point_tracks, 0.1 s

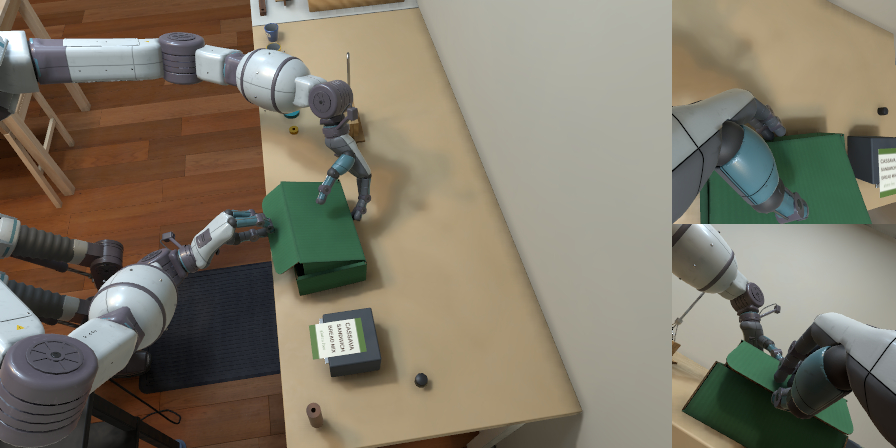R -174 10 1164, 82 -3 57, 42 -65 -64, 10, tips 21 42 154, 30 72 155, 6 72 154. L 10 -45 1181, -34 94 -7, -72 -30 -62, 98, tips 22 0 153, 30 -116 155, 7 -120 154. Base. Camera 1079, -3 -55 -84
0: (213.6, 229.1, 1.095)
1: (260.1, 231.3, 1.173)
2: (264.1, 223.3, 1.154)
3: (0.021, 0.042, 0.154)
4: (0.030, 0.072, 0.155)
5: (0.006, 0.072, 0.154)
10: (355.8, 158.2, 1.189)
11: (321.3, 196.0, 1.144)
12: (356.2, 212.0, 1.218)
13: (0.022, 0.000, 0.153)
14: (0.030, -0.116, 0.155)
15: (0.007, -0.120, 0.154)
base: (0.000, 0.000, 0.000)

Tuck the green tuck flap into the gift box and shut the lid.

0: (217.7, 224.6, 1.083)
1: (265.4, 225.2, 1.157)
2: (268.1, 219.7, 1.144)
3: (0.021, 0.048, 0.153)
10: (355.5, 159.2, 1.189)
11: (323.1, 197.7, 1.148)
12: (353.1, 212.1, 1.213)
15: (0.005, -0.110, 0.154)
